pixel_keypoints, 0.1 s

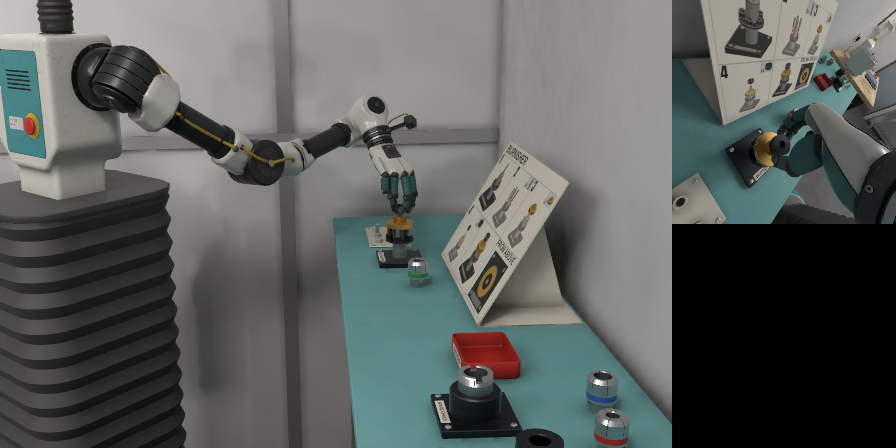R 141 -41 1817, 2 96 27, 48 23 -84, 27, tips 15 27 124, 23 69 125, 6 68 125, -10 40 65, -21 39 58. Base. Camera 578, -2 -96 -27

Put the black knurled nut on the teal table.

R562391499556468493568471505t501520494i499489497m500489496r500500497l501500498
